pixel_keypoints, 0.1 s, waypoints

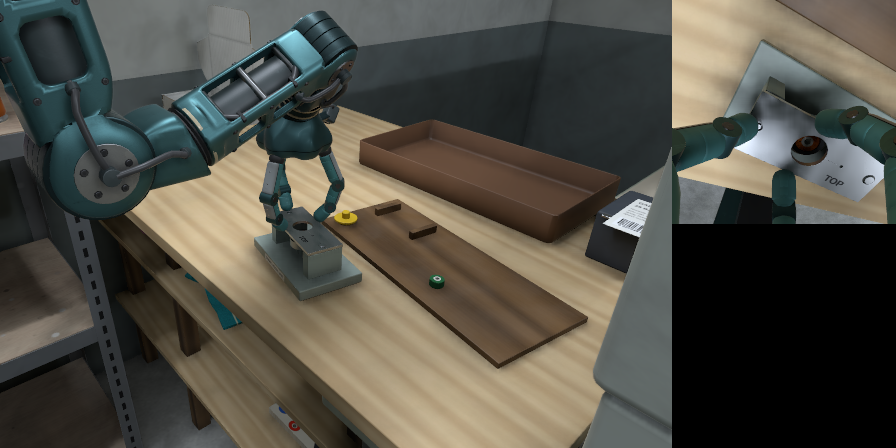R -58 -19 729, -2 88 48, 49 43 -76, 47, tips 0 -29 151, 29 17 153, -29 17 153. Base. Camera 407, 2 -88 -48

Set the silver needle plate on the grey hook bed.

R458361502451470494467493510t500498500i496498498m504498498 B500500500
